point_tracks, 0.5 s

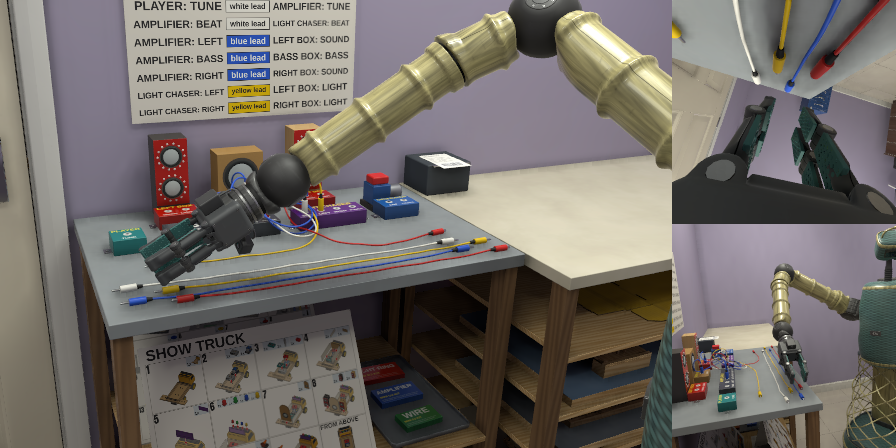R -271 58 1094, -81 55 -19, 42 32 -85, 34. Base. Camera 503, 3 -94 -34
0: (224.8, 217.4, 1.117)
1: (155.8, 254.1, 1.117)
2: (163.3, 266.9, 1.071)
base: (0.000, 0.000, 0.000)

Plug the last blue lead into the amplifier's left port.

0: (213.2, 230.3, 1.117)
1: (145.1, 268.6, 1.111)
2: (150.2, 278.5, 1.077)
